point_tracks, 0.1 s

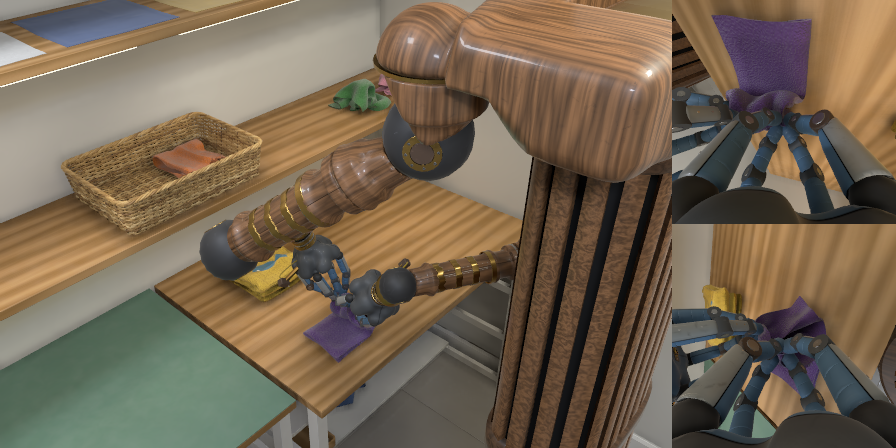R 60 207 1672, -26 26 93, 5 97 -25, 2, tips 0 -9 179, 9 -1 175, -5 12 178, -21 -3 172. L 1 178 1725, 43 73 54, -90 33 26, 7, tips 0 13 179, 16 -2 181, 0 -14 180, -11 -2 180. Base. Camera 1196, -3 -83 -55
0: (373.0, 296.3, 1.561)
1: (357.9, 299.2, 1.675)
2: (358.4, 307.6, 1.670)
3: (0.000, -0.009, 0.179)
4: (0.009, -0.001, 0.175)
5: (-0.005, 0.012, 0.178)
6: (-0.021, -0.003, 0.172)
10: (315.5, 258.4, 1.661)
11: (331.0, 291.4, 1.729)
12: (340.0, 288.3, 1.722)
13: (0.000, 0.013, 0.179)
14: (0.016, -0.002, 0.181)
15: (0.000, -0.014, 0.180)
16: (-0.011, -0.002, 0.180)
base: (0.000, 0.000, 0.000)

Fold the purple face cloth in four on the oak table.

0: (372.2, 297.0, 1.560)
1: (357.4, 299.9, 1.674)
2: (358.0, 307.6, 1.669)
3: (0.000, 0.022, 0.155)
4: (-0.027, 0.000, 0.145)
5: (0.000, -0.030, 0.143)
6: (0.004, 0.000, 0.154)
10: (314.7, 258.9, 1.660)
11: (331.5, 291.3, 1.728)
12: (338.5, 288.9, 1.722)
13: (0.000, -0.019, 0.155)
14: (-0.032, 0.000, 0.141)
15: (0.000, 0.031, 0.142)
16: (0.035, 0.000, 0.140)
